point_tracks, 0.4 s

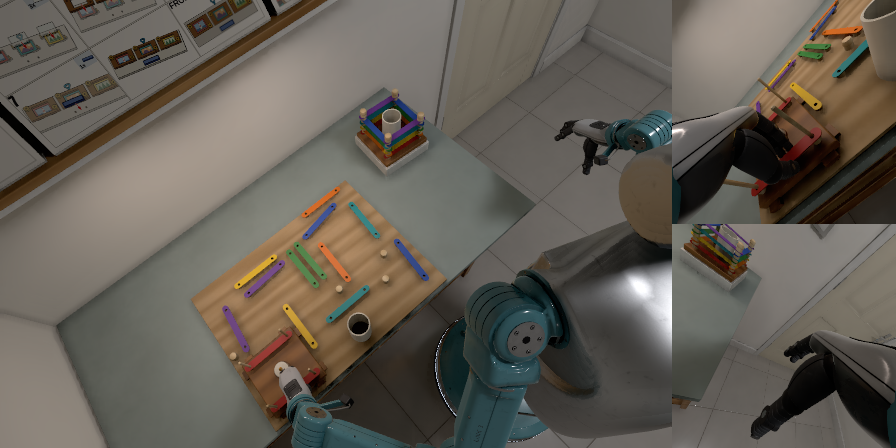R 617 -185 1017, 12 44 89, -31 -84 45, 96, tips 15 -12 123, 21 106 124, 4 106 125. L -89 398 962, 5 44 90, 62 69 -37, 15, tips 15 -32 124, 21 -61 125, 4 -62 125. Base. Camera 1070, -12 -43 -89
0: (593.8, 121.2, 0.910)
1: (585.5, 169.3, 0.991)
2: (559.3, 135.6, 1.043)
3: (0.015, -0.012, 0.123)
4: (0.021, 0.106, 0.124)
5: (0.004, 0.106, 0.125)
10: (291.5, 380.6, 0.855)
11: (303.0, 390.5, 0.956)
12: (294.6, 378.5, 0.969)
13: (0.015, -0.032, 0.124)
14: (0.021, -0.061, 0.125)
15: (0.004, -0.062, 0.125)
base: (0.000, 0.000, 0.000)

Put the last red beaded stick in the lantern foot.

0: (593.9, 121.2, 0.910)
1: (585.4, 169.2, 0.991)
2: (559.3, 135.5, 1.043)
10: (291.9, 380.6, 0.858)
11: (301.5, 388.0, 0.962)
12: (296.6, 381.0, 0.969)
13: (0.015, -0.035, 0.123)
14: (0.021, -0.059, 0.125)
15: (0.004, -0.061, 0.125)
